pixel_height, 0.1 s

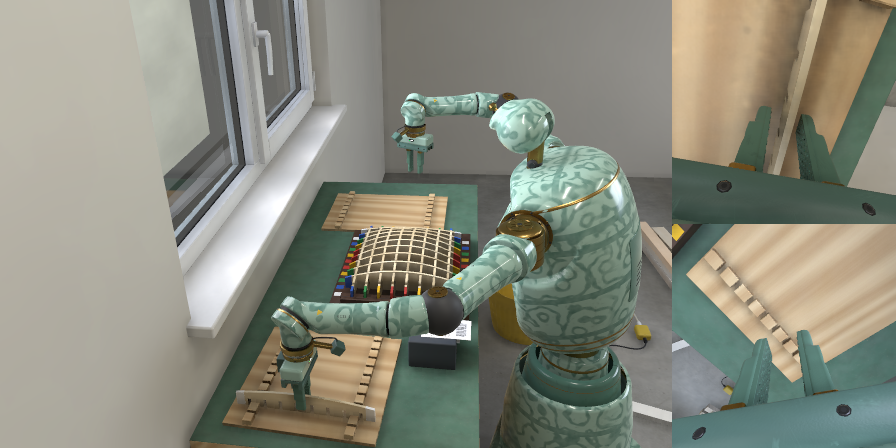R 217 819 1998, 0 100 0, -80 0 60, 25. L -128 958 1065, 1 100 -2, -25 -2 -97, 25. Base. Camera 1001, -3 45 89, 100 6 0

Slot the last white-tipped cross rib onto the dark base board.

R414168181500500500500 L303398042500500500500 B500500500
